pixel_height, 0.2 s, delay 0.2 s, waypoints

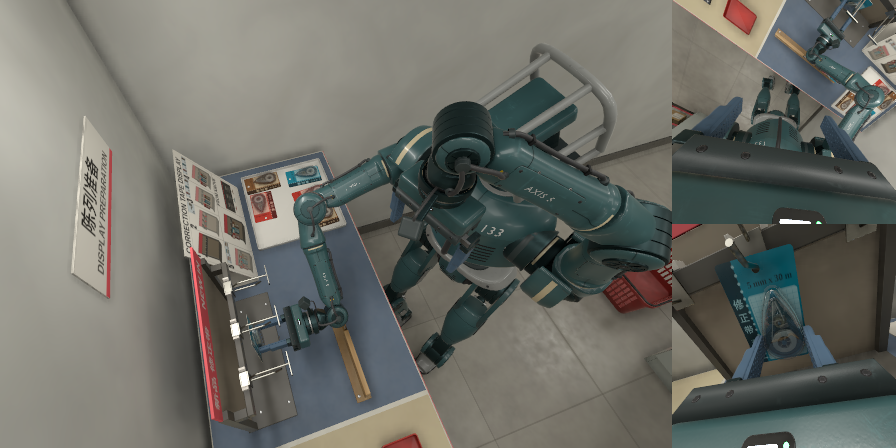R -210 961 269, -95 -1 -31, -31 10 94, 53. L 133 483 290, 0 100 0, -64 0 77, 110. Base. Camera 1106, -1 84 55, 100 1 0

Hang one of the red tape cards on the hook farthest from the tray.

R260337144500500499521 B500500500
